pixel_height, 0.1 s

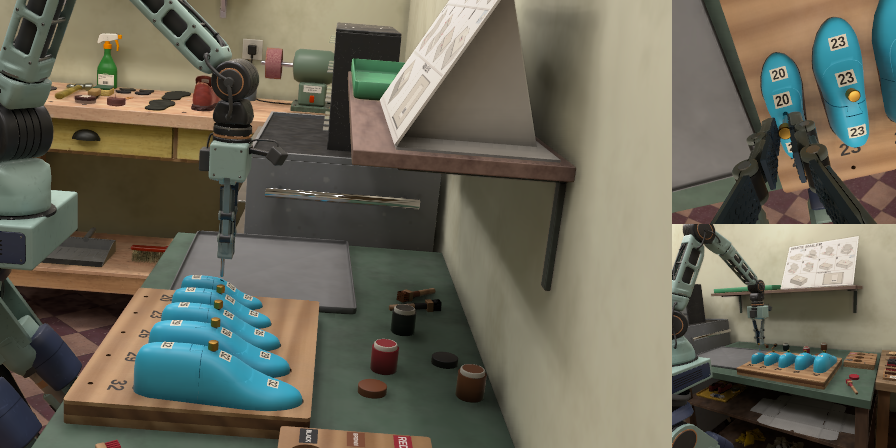R -153 436 1422, 0 100 0, -1 0 -100, 12. Base. Camera 573, 2 26 97, 100 -8 0

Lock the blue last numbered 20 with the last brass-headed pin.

R225246134501500500488 B500500500
